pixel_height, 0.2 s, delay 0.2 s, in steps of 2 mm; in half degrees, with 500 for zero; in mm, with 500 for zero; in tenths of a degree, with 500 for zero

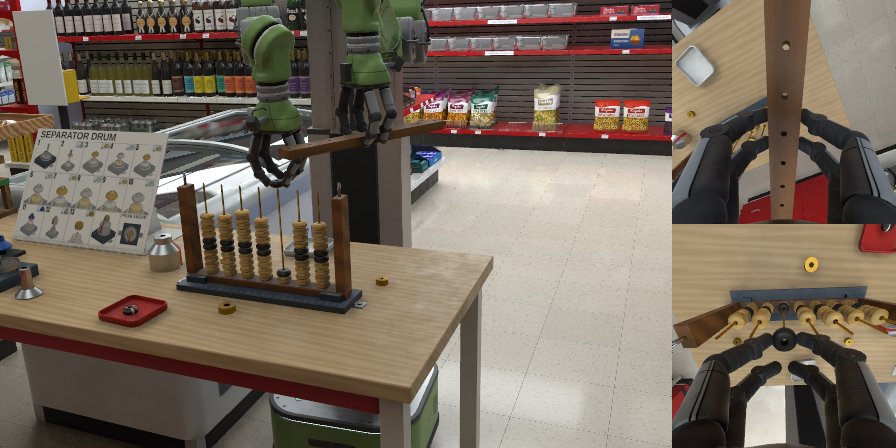R -121 331 1337, 2 100 5, -91 -1 41, 24, tips 18 -19 146, 18 21 147, -18 12 144, -18 -11 145. L 44 252 1297, 0 100 0, 59 0 -81, 27, tips 19 22 146, 18 -22 146, -18 -22 146, -18 22 146. Base. Camera 1372, -1 31 95, 100 5 0

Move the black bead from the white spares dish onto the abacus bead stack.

R281182514495500502485t500506499i497492497m500500501r500500500 L366135560500500500485t500477490i499533484m499531486r499469486 B500500500
